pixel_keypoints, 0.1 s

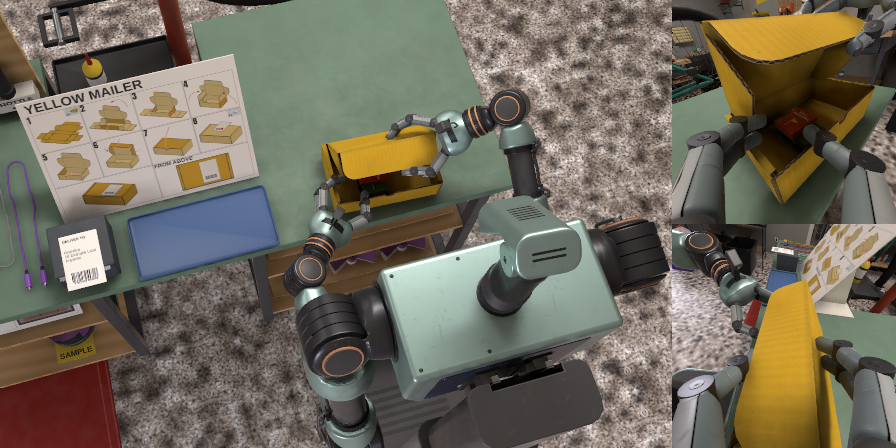R 133 -140 1746, -85 35 40, -33 -94 13, 62, tips 0 -35 145, 12 41 146, -12 48 146. L 32 -72 1794, 39 -73 56, 86 50 5, 42, tips 0 30 145, 12 -27 146, -12 -32 146. Base. Camera 2583, 4 -34 -94

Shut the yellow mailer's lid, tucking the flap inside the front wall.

R616360501569420501557374501t500505499i500490499m500489500 L482518493518466494495443495t500498501i500499501m500505500 B500500500
